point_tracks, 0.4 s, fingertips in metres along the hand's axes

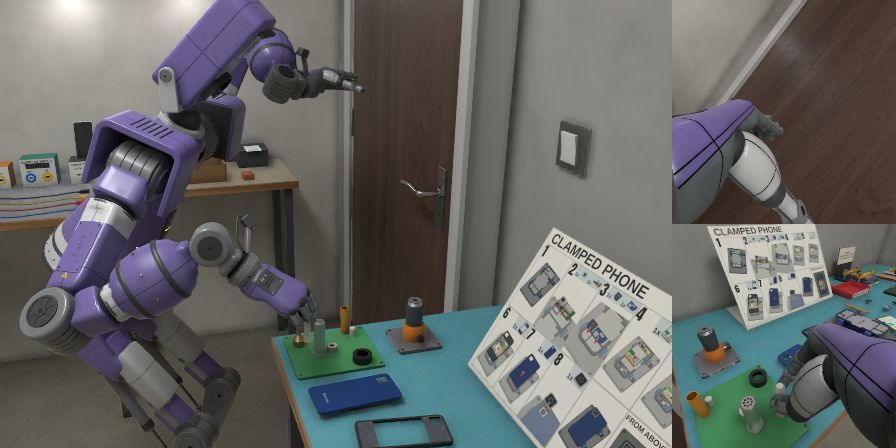R -54 167 1144, 34 63 70, 79 21 -57, 1, tips 15 35 124, 16 58 125, 6 44 64, -10 41 57. L 51 -352 1577, 97 15 20, 12 44 -89, 96, tips 15 12 123, 21 -106 124, 4 -106 125, -13 -107 122. Base. Camera 664, 0 -94 -35
0: (278.5, 277.4, 1.060)
1: (300.8, 313.1, 1.150)
2: (309.9, 316.6, 1.137)
3 thumb: (0.015, 0.035, 0.124)
4 index: (0.016, 0.058, 0.125)
5 middle: (0.006, 0.044, 0.064)
6 ring: (-0.010, 0.041, 0.057)
10: (308.8, 72.9, 1.552)
11: (359.0, 88.4, 1.525)
12: (352.3, 77.2, 1.628)
13 thumb: (0.015, 0.012, 0.123)
14 index: (0.021, -0.106, 0.124)
15 middle: (0.004, -0.106, 0.125)
16 ring: (-0.013, -0.107, 0.122)
base: (0.000, 0.000, 0.000)

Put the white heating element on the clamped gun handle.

0: (312.6, 246.5, 1.070)
1: (332.8, 284.2, 1.159)
2: (341.5, 287.0, 1.148)
3 thumb: (0.016, 0.042, 0.121)
4 index: (0.017, 0.051, 0.123)
5 middle: (0.006, 0.045, 0.064)
10: (308.8, 72.9, 1.552)
11: (359.0, 88.4, 1.525)
12: (352.3, 77.3, 1.628)
